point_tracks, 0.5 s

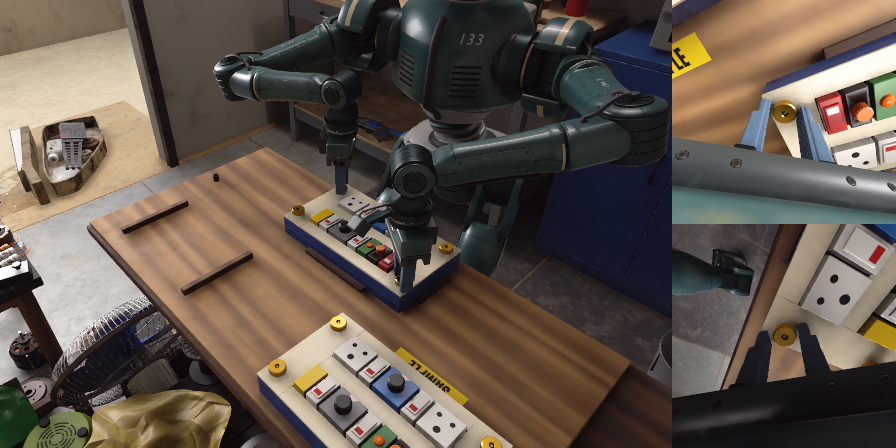R 13 -86 1091, 1 80 60, -14 60 -79, 31. L 113 90 866, 1 80 60, -14 -59 79, 31. Base. Camera 672, 0 -79 -61
0: (340.9, 131.5, 1.019)
1: (342.6, 176.2, 1.111)
2: (339.3, 189.1, 1.071)
10: (407.4, 218.9, 0.794)
11: (398.6, 266.2, 0.887)
12: (405.9, 286.6, 0.846)
base: (0.000, 0.000, 0.000)

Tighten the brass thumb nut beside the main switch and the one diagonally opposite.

0: (341.2, 131.7, 1.018)
1: (332.4, 178.3, 1.105)
2: (350.1, 187.1, 1.077)
10: (407.8, 218.8, 0.794)
11: (388.1, 271.4, 0.876)
12: (416.6, 280.4, 0.858)
